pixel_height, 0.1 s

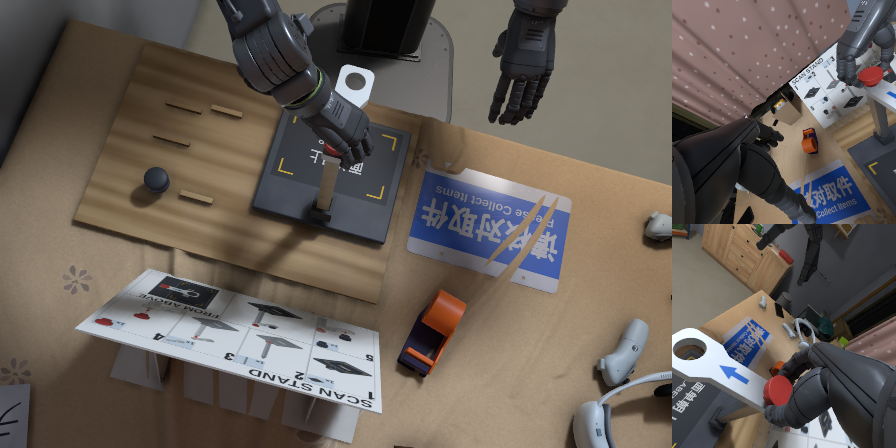R 79 832 387, -2 100 1, 93 2 -36, 34, tips 12 15 105, 18 61 105, 3 61 105, -11 58 102, -23 59 92. L 287 766 447, 0 100 0, 8 0 100, 81, tips 13 10 103, 18 -89 104, 3 -90 105, -11 -90 102, -24 -88 86. Base. Camera 1164, 9 95 30, 100 -9 0

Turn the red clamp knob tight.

R339139332499560499482t503525493i499488497m500493498r500499500l500499500 L496083398 B500500500
